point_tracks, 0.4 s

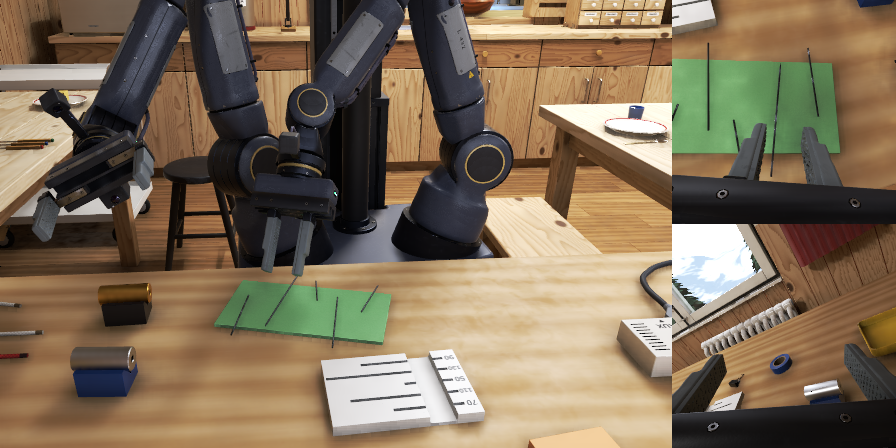R -268 -23 622, 28 46 -84, -88 47 -4, 110. L -72 55 766, -15 96 -22, -97 -10 23, 32. Camera 1206, 0 -91 -41
0: (99.3, 162.1, 0.724)
1: (144.2, 174.7, 0.625)
2: (38.1, 229.9, 0.620)
10: (296.9, 180.0, 0.792)
11: (263.9, 261.6, 0.772)
12: (300.4, 266.3, 0.760)

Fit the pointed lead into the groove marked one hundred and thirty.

0: (99.3, 163.1, 0.724)
1: (144.0, 175.9, 0.625)
2: (38.1, 231.1, 0.621)
10: (298.9, 181.0, 0.795)
11: (268.7, 262.7, 0.774)
12: (300.1, 266.7, 0.764)
